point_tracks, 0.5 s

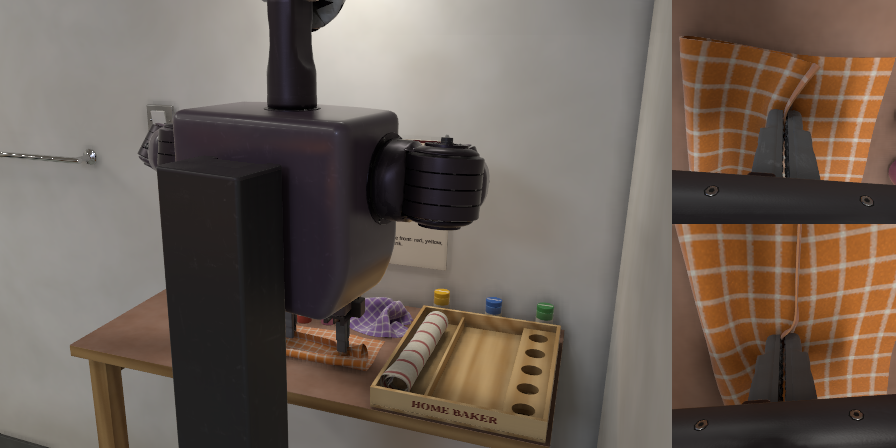R 15 264 1414, 0 96 28, 36 -26 90, 2. L -103 244 1477, 0 96 28, 36 -26 90, 2. Base. Camera 672, 0 -96 -28
0: (342.1, 293.0, 1.379)
1: (340.1, 346.4, 1.404)
2: (343.7, 342.0, 1.423)
10: (288.7, 281.0, 1.443)
11: (291.6, 328.4, 1.487)
12: (287.6, 332.3, 1.467)
base: (0.000, 0.000, 0.000)

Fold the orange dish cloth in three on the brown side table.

0: (340.3, 286.6, 1.359)
1: (338.2, 341.0, 1.383)
2: (342.0, 336.4, 1.403)
10: (283.3, 274.0, 1.417)
11: (286.8, 322.3, 1.462)
12: (282.3, 326.4, 1.441)
